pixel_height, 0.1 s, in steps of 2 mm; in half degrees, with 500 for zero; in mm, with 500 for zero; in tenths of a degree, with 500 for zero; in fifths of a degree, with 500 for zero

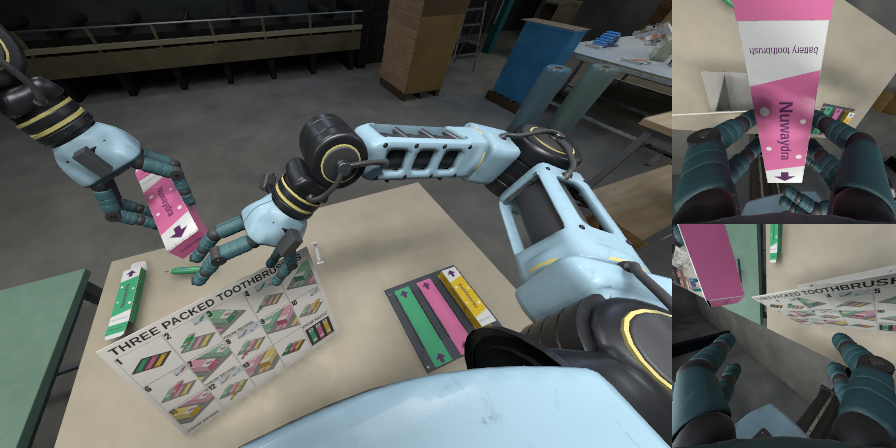R -142 306 165, -62 72 -29, 66 69 31, 101, tips 19 -59 131, 19 58 131, -19 59 131, -19 -58 131. L -279 268 261, 29 96 3, 77 -26 59, 46, tips 19 31 131, 19 -31 131, -19 -30 131, -19 32 131. Base. Head -20 50. Camera 1566, 0 77 64, 100 0 0

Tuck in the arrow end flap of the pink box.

R243264633498497503501t500500500i500500500m500500500r500500500 L167205650500501500485t500491499i500515497m500514497r500486497 B500500500 E501500
